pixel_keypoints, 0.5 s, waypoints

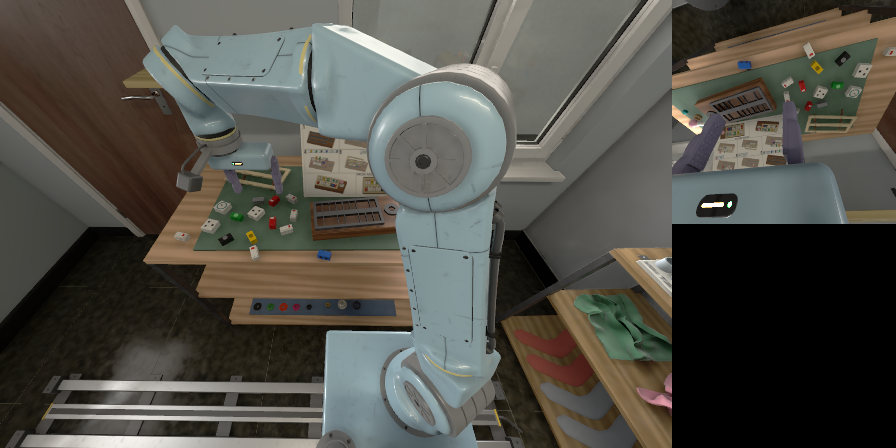R -192 -76 448, 0 64 77, -100 -1 1, 72. Base. Camera 637, 0 -64 -77

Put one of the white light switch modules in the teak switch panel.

R379356500 B499594499
